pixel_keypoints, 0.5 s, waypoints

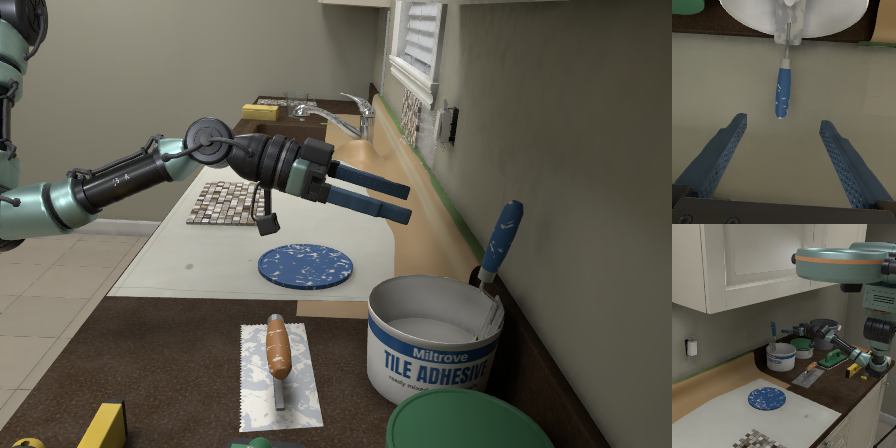R 80 -27 669, 95 30 1, 11 -36 93, 80. Camera 467, 6 -93 -37

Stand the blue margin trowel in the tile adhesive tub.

done
